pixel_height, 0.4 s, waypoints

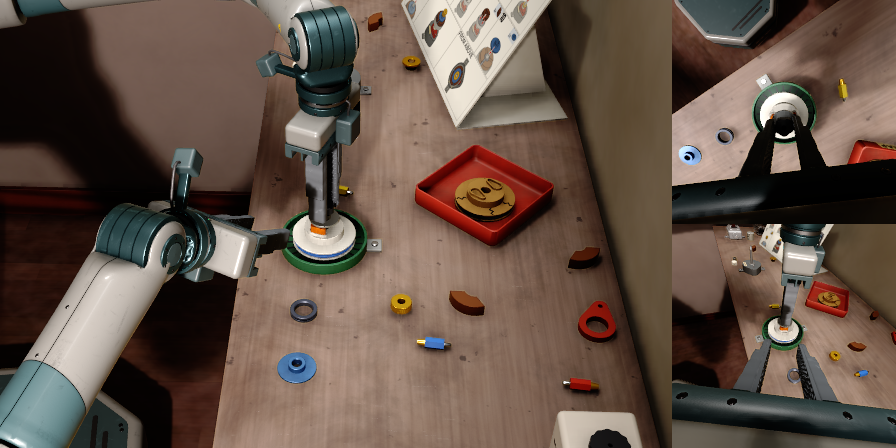R -87 806 908, 39 57 72, 88 0 -48, 40. L -13 875 1042, 0 100 0, 42 0 91, 28. Base. Camera 951, 0 66 75, 100 0 0

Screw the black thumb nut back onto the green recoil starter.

R261231145500501500500 L323204076500564500472 B501500500
